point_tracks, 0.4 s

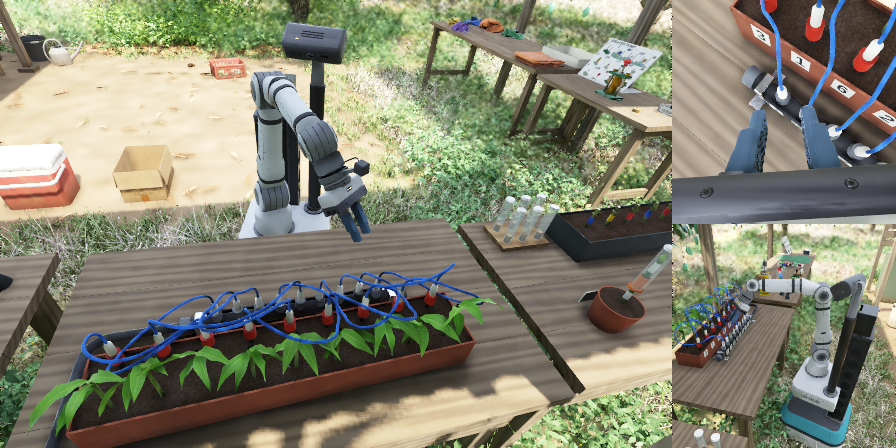R 56 19 787, 42 86 27, -57 49 -66, 28. Base. Camera 726, 6 -77 -64
0: (337.6, 184.4, 0.754)
1: (365.1, 226.3, 0.803)
2: (354.1, 236.8, 0.771)
base: (0.000, 0.000, 0.000)

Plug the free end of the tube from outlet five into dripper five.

0: (367.1, 200.9, 0.750)
1: (392.8, 241.3, 0.801)
2: (383.5, 252.8, 0.769)
